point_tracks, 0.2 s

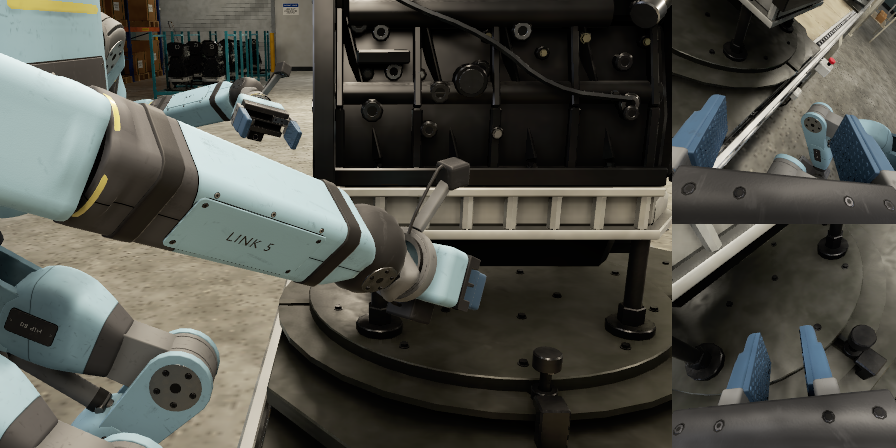R 128 66 707, 61 26 75, 74 14 -65, 30. L -124 -174 1263, 35 55 -76, -85 -15 -50, 94. Camera 1045, -1 -96 -28
0: (394.2, 260.7, 0.617)
1: (435.9, 280.6, 0.723)
2: (476.2, 290.0, 0.691)
10: (253.2, 105.3, 1.354)
11: (241.8, 124.5, 1.235)
12: (296.0, 137.8, 1.292)

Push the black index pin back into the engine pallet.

0: (446.2, 237.0, 0.598)
1: (481.0, 280.6, 0.696)
2: (511.7, 286.5, 0.674)
10: (253.3, 105.3, 1.355)
11: (241.9, 124.5, 1.235)
12: (296.0, 137.8, 1.292)
